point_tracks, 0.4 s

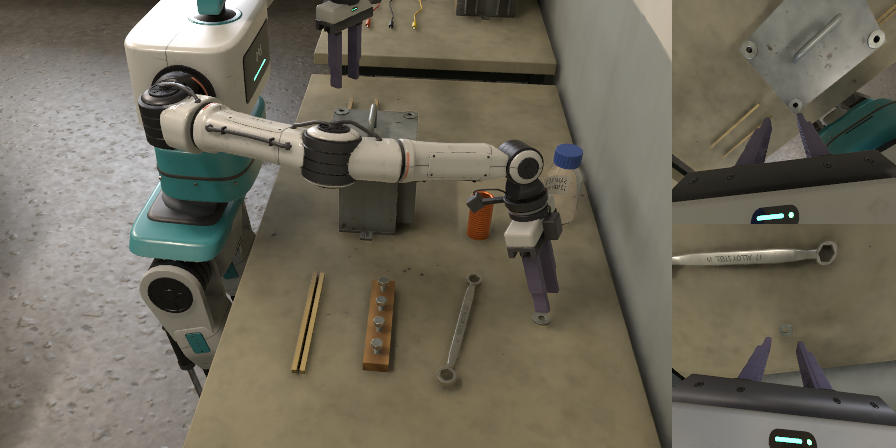R 364 124 1253, 29 86 42, 48 -51 71, 47. L 19 -310 1529, 1 81 59, -63 46 -63, 47. Base. Camera 1784, 0 -81 -59
0: (533.1, 235.6, 1.202)
1: (540.0, 306.0, 1.229)
2: (550.7, 283.4, 1.277)
10: (344.0, 20.8, 1.458)
11: (333.9, 81.5, 1.508)
12: (353.6, 70.9, 1.550)
base: (0.000, 0.000, 0.000)

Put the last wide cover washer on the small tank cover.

0: (535.2, 240.4, 1.206)
1: (543.0, 310.4, 1.233)
2: (553.4, 287.5, 1.280)
10: (343.9, 20.8, 1.458)
11: (333.8, 81.4, 1.508)
12: (353.5, 70.9, 1.550)
